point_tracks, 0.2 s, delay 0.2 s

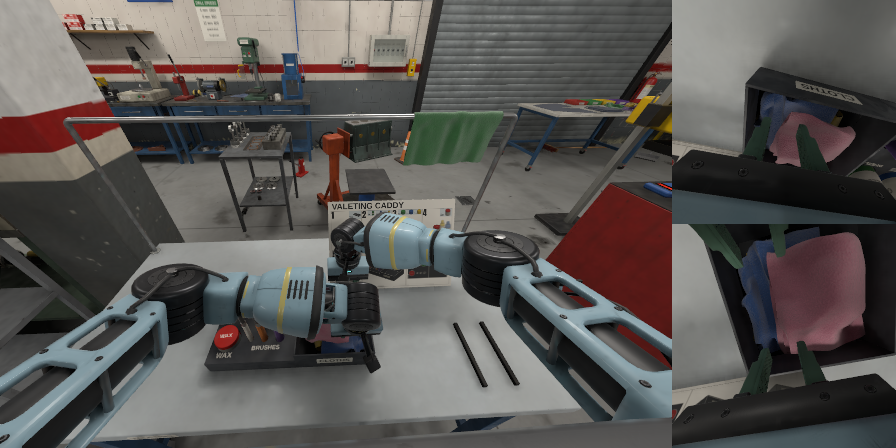R 32 207 673, 0 86 51, -100 3 -5, 36. L 41 280 577, -2 61 79, -100 3 -5, 36. Base. Camera 1454, 0 -79 -62
0: (346.8, 260.8, 0.612)
1: (355.1, 291.3, 0.675)
2: (336.5, 292.2, 0.672)
10: (355.3, 318.7, 0.482)
11: (340.2, 332.2, 0.576)
12: (361.8, 330.9, 0.578)
base: (0.000, 0.000, 0.000)

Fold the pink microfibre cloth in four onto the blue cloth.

0: (335.6, 256.2, 0.596)
1: (349.1, 287.5, 0.659)
2: (322.9, 288.9, 0.656)
10: (341.4, 314.2, 0.467)
11: (324.4, 329.1, 0.560)
12: (355.1, 327.2, 0.564)
